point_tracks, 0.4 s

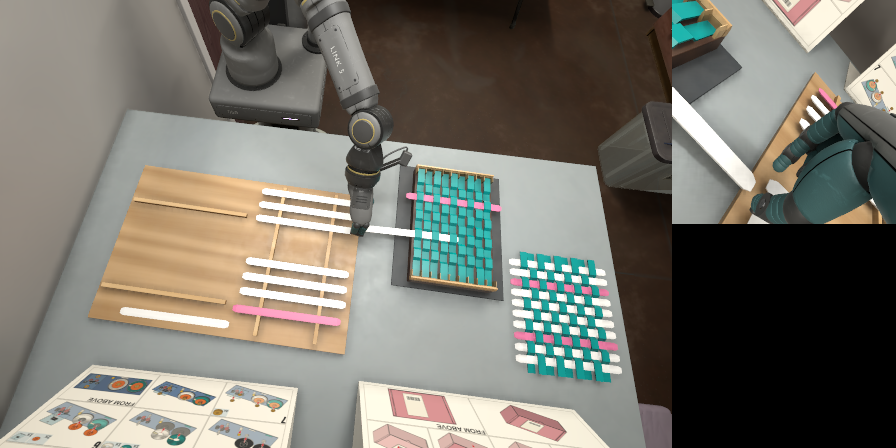R 49 -1 687, -4 33 94, -13 93 -34, 13, tips 13 21 105, 13 57 105, 6 37 62. Base. Camera 690, 5 -33 -94
0: (365.6, 200.0, 0.574)
1: (359.0, 215.3, 0.693)
2: (357.3, 229.9, 0.682)
3: (0.013, 0.021, 0.105)
4: (0.013, 0.057, 0.105)
5: (0.006, 0.037, 0.062)
base: (0.000, 0.000, 0.000)

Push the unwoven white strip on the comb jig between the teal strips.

0: (369.3, 202.1, 0.578)
1: (362.0, 216.6, 0.697)
2: (360.2, 231.1, 0.686)
5: (0.005, 0.037, 0.062)
